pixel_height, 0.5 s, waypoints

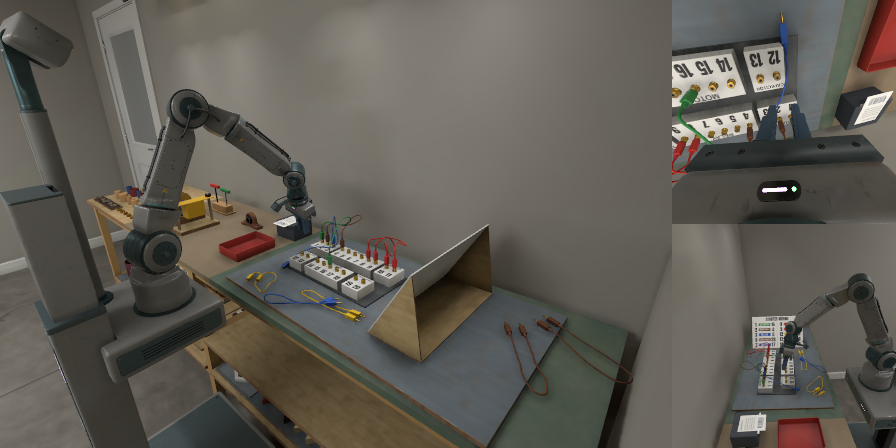R -134 474 1185, 4 95 31, -70 -20 69, 20. Base. Camera 629, -1 36 93, 100 4 0

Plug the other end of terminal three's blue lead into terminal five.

R288245095457513524503 B500500500
